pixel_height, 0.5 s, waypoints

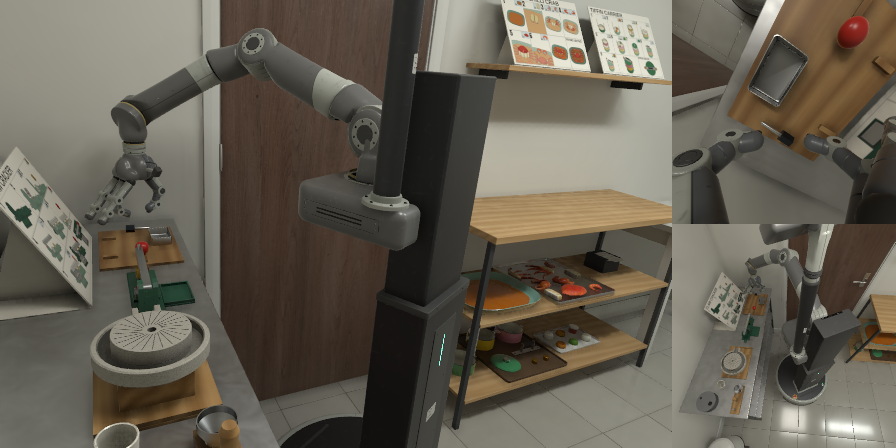R -536 454 1298, 0 100 0, -57 0 -82, 48, tips 0 -37 159, 30 125 157, 0 35 161, -30 125 157. Base. Camera 529, 3 32 95, 100 -8 0

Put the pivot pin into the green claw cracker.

R130211071500413500499t500500500i500499501m500500500r500500500 B500500500
